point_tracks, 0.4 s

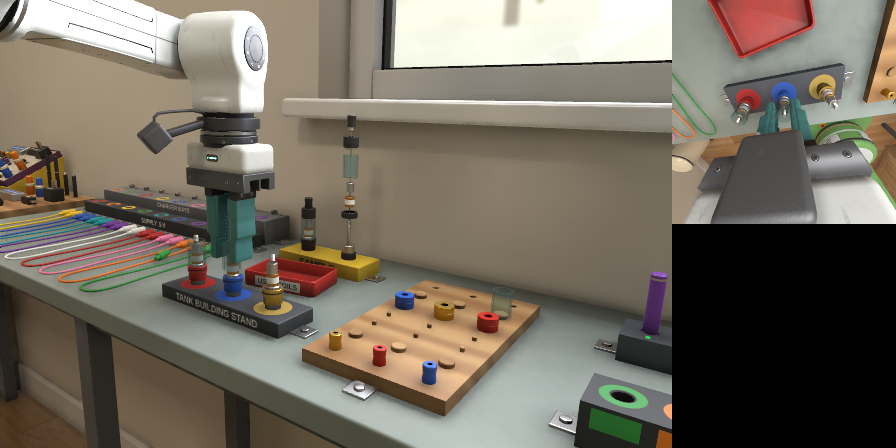R -123 28 618, -2 97 22, 80 15 -58, 21. Base. Camera 246, 2 -97 -23
0: (228.2, 144.4, 0.591)
1: (218.7, 244.2, 0.630)
2: (242.9, 250.4, 0.606)
base: (0.000, 0.000, 0.000)

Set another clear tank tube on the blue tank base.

0: (228.3, 151.3, 0.592)
1: (219.5, 250.7, 0.630)
2: (242.1, 256.7, 0.608)
